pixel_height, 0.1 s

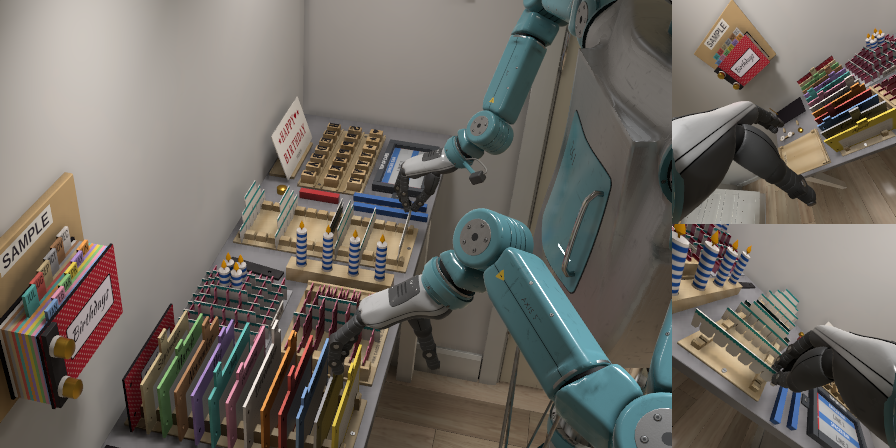R 184 952 1433, -13 99 4, -96 -14 25, 0, tips 15 41 125, 24 53 126, 6 54 125. L 87 749 777, 0 100 0, 100 0 0, 96, tips 15 12 123, 21 -106 124, 4 -106 125. Base. Camera 1016, 2 57 82, 100 -3 0

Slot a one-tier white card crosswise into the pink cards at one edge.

R411203065500500500500t501510497i499495498m500496498
